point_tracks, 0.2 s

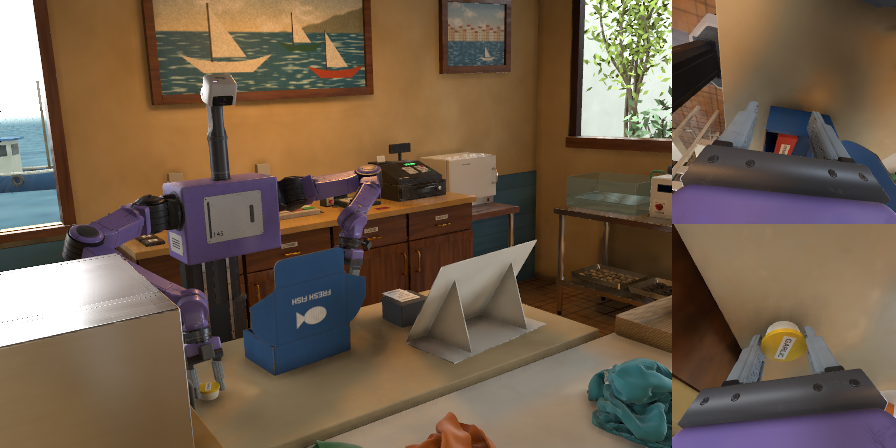R -317 412 1534, 21 98 -2, 80 -16 58, 55. L 26 194 1929, -12 99 8, 60 13 -79, 69. Base. Camera 726, -5 -98 -20
0: (197.9, 341.1, 1.537)
1: (193.8, 393.0, 1.513)
2: (221.3, 383.7, 1.556)
10: (347.7, 247.2, 1.919)
11: (351.9, 288.0, 1.894)
12: (334.7, 281.9, 1.964)
base: (0.000, 0.000, 0.000)

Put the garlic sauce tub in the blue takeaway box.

0: (203.2, 321.1, 1.552)
1: (199.8, 372.0, 1.529)
2: (225.6, 363.8, 1.569)
10: (347.7, 247.0, 1.920)
11: (351.9, 287.8, 1.894)
12: (334.7, 281.8, 1.965)
